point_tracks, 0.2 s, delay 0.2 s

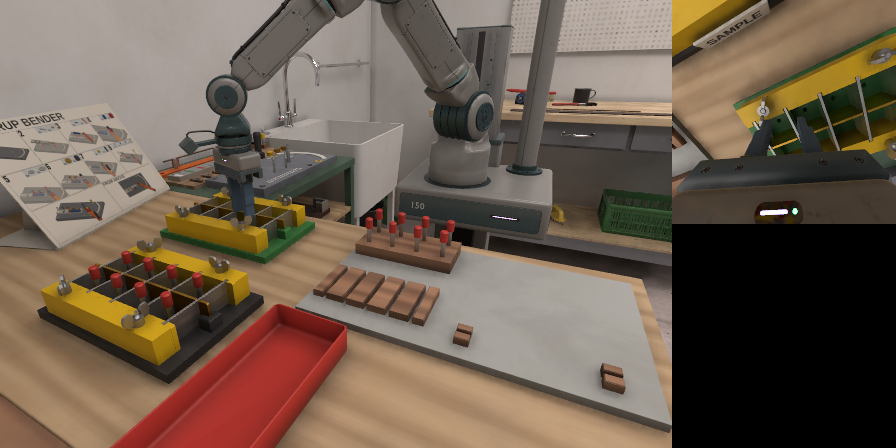R -192 -32 789, 3 91 40, -67 -28 69, 37. Base. Camera 371, -3 -92 -40
0: (234.3, 150.2, 0.741)
1: (249.3, 211.4, 0.770)
2: (235.4, 204.3, 0.809)
base: (0.000, 0.000, 0.000)

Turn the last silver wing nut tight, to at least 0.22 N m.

0: (221.2, 155.5, 0.705)
1: (240.0, 218.6, 0.738)
2: (221.5, 212.3, 0.771)
